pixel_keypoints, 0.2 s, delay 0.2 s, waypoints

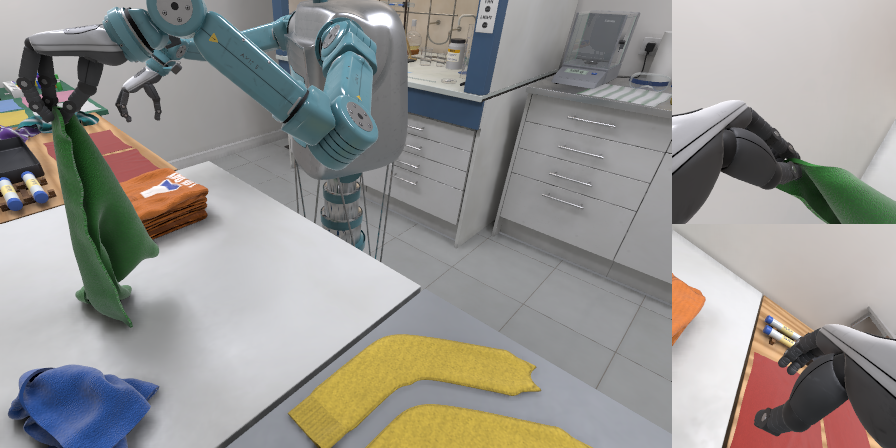R -566 -315 1128, -8 86 51, -91 15 -39, 60, tips 16 9 124, 21 84 125, 4 85 125. L -385 -155 525, -47 81 35, 83 28 48, 0, tips 15 -36 125, 22 -50 125, 4 -49 126. Base. Camera 1364, 0 -84 -54

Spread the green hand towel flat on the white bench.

R300274500320338498294339501t500500500i500500500m500499500 L253177479237314482220302483t501485495i499510496m500503498 B500500500
